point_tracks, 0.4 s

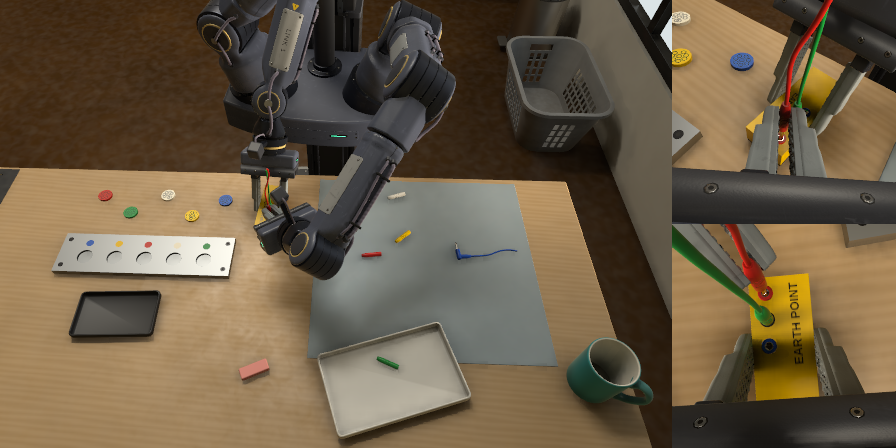R -141 -38 1022, -6 91 41, -99 -9 7, 43. L -130 -22 956, -44 -32 84, 86 -41 30, 7. Camera 825, 0 -59 -81
0: (269.0, 150.2, 0.973)
1: (283.5, 206.4, 1.019)
2: (254.3, 203.7, 1.024)
10: (292.1, 231.9, 0.855)
11: (276.1, 209.0, 0.960)
12: (263.8, 214.6, 0.952)

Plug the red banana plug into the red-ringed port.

0: (268.8, 150.8, 0.974)
1: (281.1, 206.7, 1.021)
2: (256.3, 204.3, 1.025)
10: (292.3, 233.9, 0.860)
11: (274.8, 211.7, 0.964)
12: (265.6, 215.9, 0.958)
